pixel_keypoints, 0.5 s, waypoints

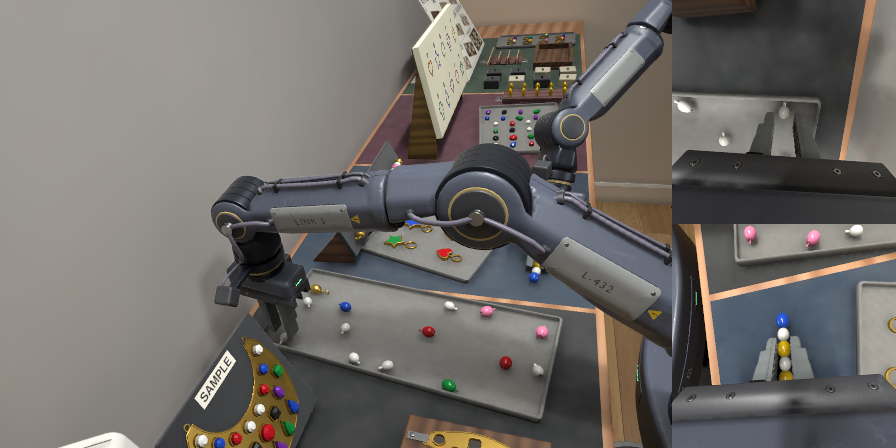R 344 63 910, -15 99 3, -87 -15 46, 15. L -83 158 838, 17 80 58, -87 -16 48, 22. Base. Camera 1440, -14 -84 -53

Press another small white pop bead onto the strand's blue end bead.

R712449500706555504694552497 L430576510 B500500500
